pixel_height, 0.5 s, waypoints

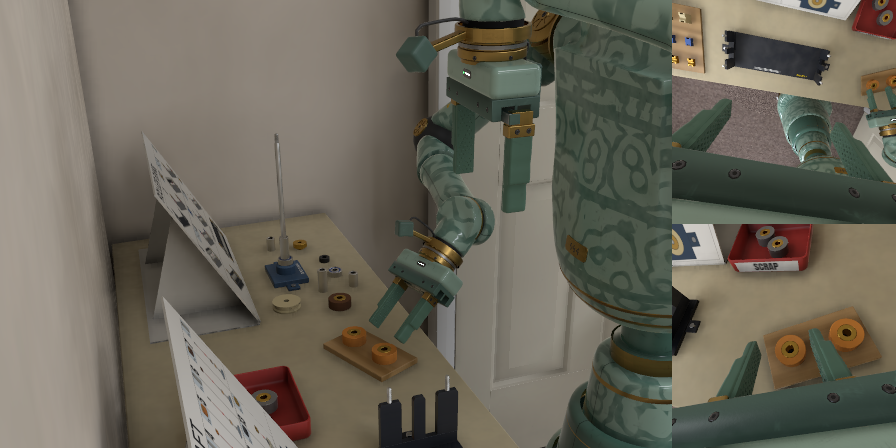R 59 606 1067, -62 65 -44, -56 2 83, 54. L 139 252 731, -1 100 0, -24 -1 97, 110. Base. Camera 671, -2 37 93, 100 4 0

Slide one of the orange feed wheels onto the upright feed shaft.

R385345032500500500500 L486178419 B500500500
